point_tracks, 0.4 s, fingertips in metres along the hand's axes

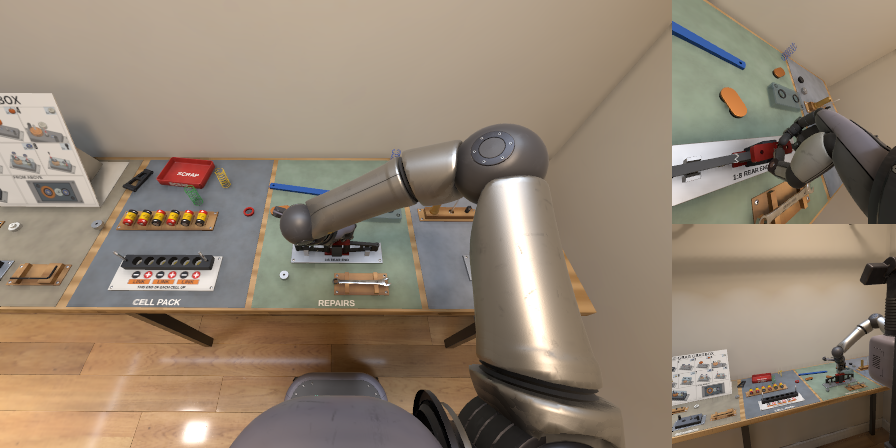R 5 37 637, 0 55 83, 76 -55 36, 1, tips 14 28 90, 16 46 91, 5 37 56, -8 35 49. Base. Head 0 56. Camera 619, 0 -56 -83
0: (337.2, 208.7, 0.537)
1: (333.6, 240.9, 0.633)
2: (340.3, 235.9, 0.641)
3 thumb: (0.014, 0.028, 0.090)
4 index: (0.016, 0.046, 0.091)
5 middle: (0.005, 0.037, 0.056)
6 ring: (-0.008, 0.035, 0.049)
base: (0.000, 0.000, 0.000)
head: (0.001, 0.976)

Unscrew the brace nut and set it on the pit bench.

0: (336.5, 208.5, 0.539)
1: (336.9, 241.9, 0.633)
2: (335.4, 234.9, 0.644)
3 thumb: (0.014, 0.030, 0.089)
4 index: (0.017, 0.042, 0.089)
5 middle: (0.005, 0.037, 0.055)
head: (0.000, 0.974)
